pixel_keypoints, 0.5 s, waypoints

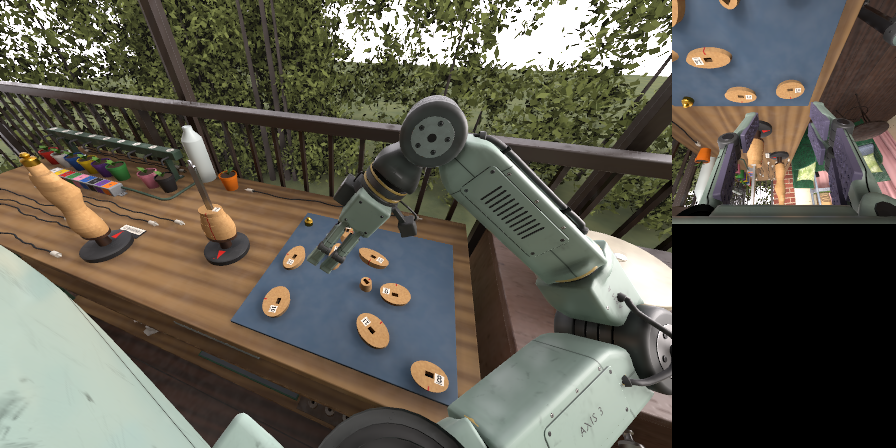R -13 41 420, -51 61 61, -26 57 -78, 59. Base. Camera 507, 0 -75 -66

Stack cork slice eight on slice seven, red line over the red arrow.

R653613345586623395583693369 B500500500
